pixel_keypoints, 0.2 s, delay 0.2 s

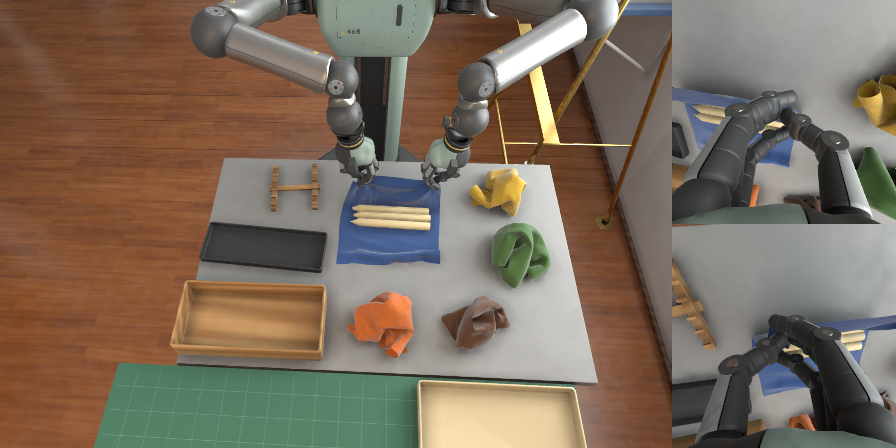R 66 -124 1250, 21 45 87, 98 -4 -21, 0, tips 0 -5 144, 23 -6 143, 0 11 148, -23 -6 143. L 249 -114 1239, -13 46 88, 99 11 8, 0, tips 0 5 144, 23 4 143, 0 -12 148, -23 3 143. Base. Camera 1870, -4 -54 -84

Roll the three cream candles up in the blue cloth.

R517402479520441482531440481t500513493i500500500m500486495r500500500 L616404480605445483594444482t500488493i500500500m500514495r500500500
